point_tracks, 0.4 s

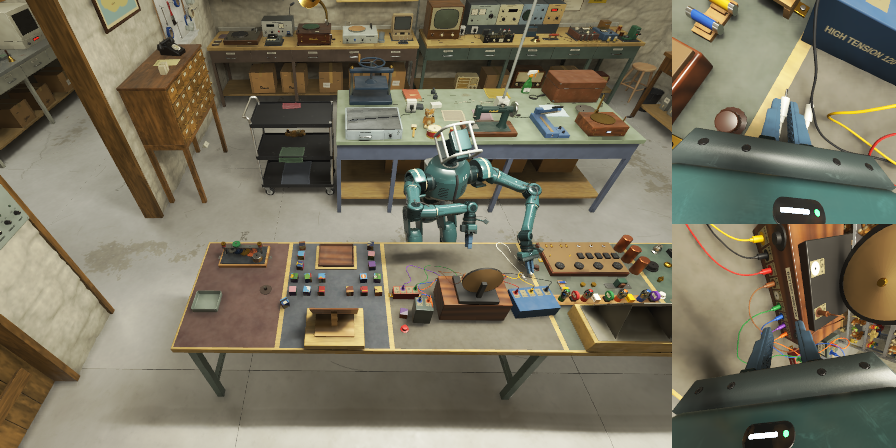R 713 116 1913, 1 99 16, -3 16 -99, 31. L 1128 273 2062, 19 98 10, -96 21 -19, 11. Base. Camera 2500, -2 -71 -71
0: (468.3, 222.6, 1.895)
1: (465.7, 243.6, 1.939)
2: (469.0, 245.6, 1.888)
10: (526.4, 250.1, 2.051)
11: (527.1, 270.7, 2.059)
12: (531.6, 269.5, 2.065)
base: (0.000, 0.000, 0.000)

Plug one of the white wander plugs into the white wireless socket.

0: (469.1, 222.2, 1.894)
1: (466.8, 243.0, 1.941)
2: (471.7, 245.1, 1.890)
10: (529.8, 236.3, 1.986)
11: (531.4, 257.5, 1.994)
12: (534.6, 256.7, 1.998)
